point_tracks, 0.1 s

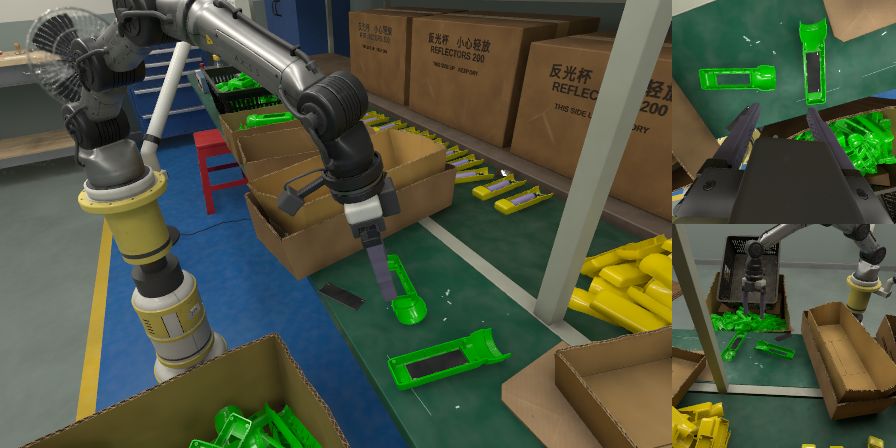R 66 66 527, 29 78 56, 4 57 -82, 64. Camera 481, -6 -84 -54
0: (361.1, 200.0, 0.460)
1: (379.0, 251.8, 0.561)
2: (388.0, 293.2, 0.492)

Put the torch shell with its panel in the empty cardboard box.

0: (375.4, 239.0, 0.456)
1: (393.1, 283.7, 0.557)
2: (410.1, 328.1, 0.487)
